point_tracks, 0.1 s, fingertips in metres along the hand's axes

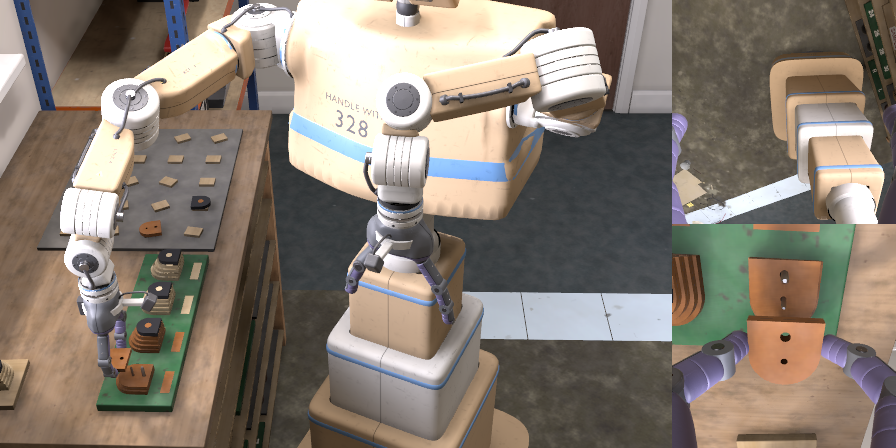R -370 225 1597, 4 79 61, -5 61 -79, 43, tips 0 -30 146, 0 30 146. L 89 106 1327, 3 79 61, -89 -26 38, 126, tips 0 75 146, 0 -74 147. Base. Camera 2022, -3 -79 -61
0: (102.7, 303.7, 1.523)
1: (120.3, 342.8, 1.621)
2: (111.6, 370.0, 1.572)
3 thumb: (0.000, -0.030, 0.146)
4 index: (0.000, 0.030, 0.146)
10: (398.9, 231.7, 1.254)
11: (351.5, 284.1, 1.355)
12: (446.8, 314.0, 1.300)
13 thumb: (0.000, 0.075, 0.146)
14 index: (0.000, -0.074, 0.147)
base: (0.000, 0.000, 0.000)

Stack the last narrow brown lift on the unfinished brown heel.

0: (106.0, 304.3, 1.523)
1: (121.9, 346.3, 1.616)
2: (115.2, 367.2, 1.577)
3 thumb: (0.000, -0.025, 0.145)
4 index: (0.000, 0.022, 0.145)
10: (399.0, 231.8, 1.254)
11: (351.6, 284.2, 1.355)
12: (447.0, 314.1, 1.300)
